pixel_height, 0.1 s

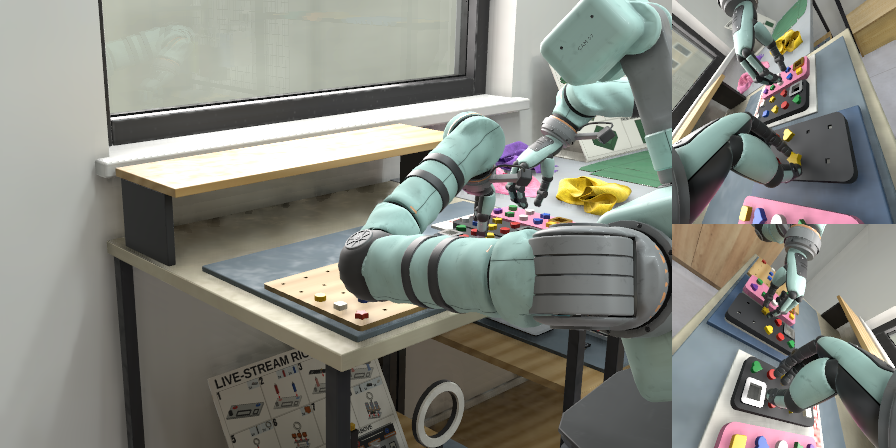R 340 394 1494, -2 100 -1, -95 -2 -32, 15, tips 12 25 104, 18 53 105, 3 53 106. L 237 419 1371, 1 100 2, -23 2 -97, 5, tips 12 -27 104, 13 -52 106, 6 -37 56. Base. Camera 479, 0 28 96, 100 0 0

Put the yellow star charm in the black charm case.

R530200085500500500501t500500500i500499500m500500500 L481235058500499501495t500495499i501505499m500500500 B500500500
